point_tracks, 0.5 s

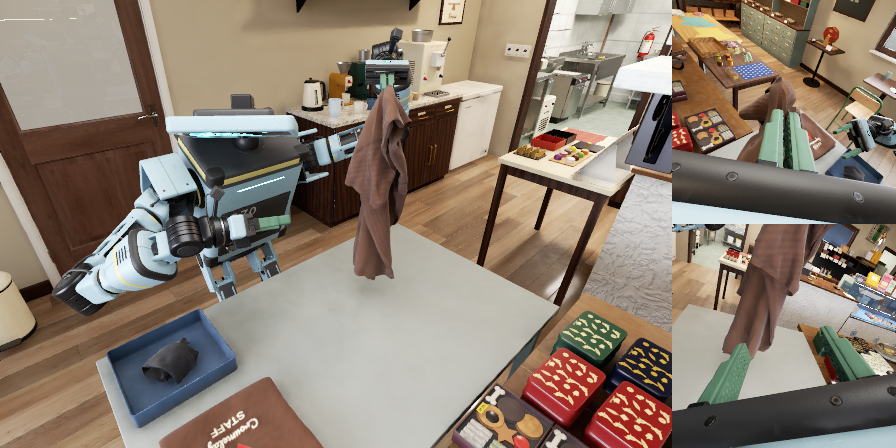R -134 -3 871, 88 -14 46, 44 -13 -89, 75. L 126 -328 906, -8 72 -69, -100 -4 7, 4. Base. Camera 1649, 0 -86 -51
0: (226.4, 229.1, 0.816)
1: (272.2, 224.1, 0.913)
2: (284.4, 218.7, 0.829)
10: (385.5, 67.6, 0.988)
11: (381.3, 88.8, 0.907)
12: (391.3, 89.0, 0.905)
base: (0.000, 0.000, 0.000)

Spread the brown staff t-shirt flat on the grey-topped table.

0: (237.7, 213.0, 0.795)
1: (278.6, 200.4, 0.896)
2: (296.8, 205.1, 0.821)
10: (397.6, 76.1, 0.987)
11: (381.7, 97.1, 0.914)
12: (391.3, 97.9, 0.907)
